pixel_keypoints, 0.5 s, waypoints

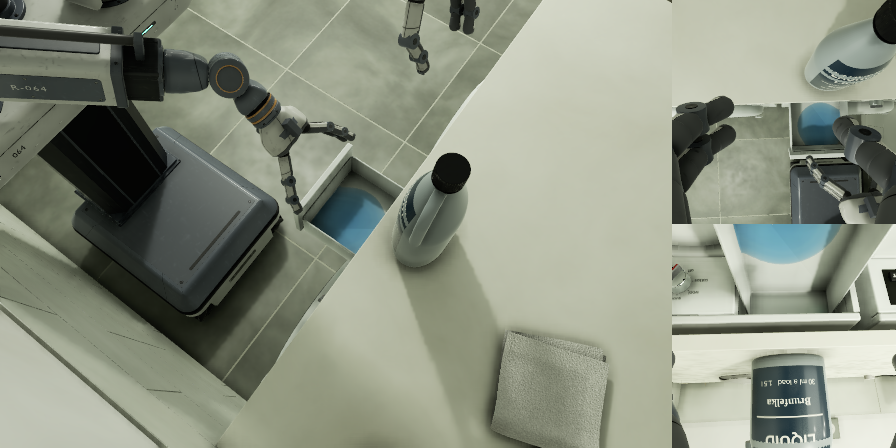R -23 -97 934, 62 59 51, 52 -80 29, 126, tips 0 -87 138, 12 86 140, -12 86 139. L 146 -251 688, 32 56 76, -65 71 -26, 72, tips 0 45 146, 12 -44 147, -12 -44 146. Camera 1777, 0 -34 -94

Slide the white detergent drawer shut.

R439349574445449600487372595t500499500i500500500m500500500 L589120500583261499625196501t500501500i500500500m500500500
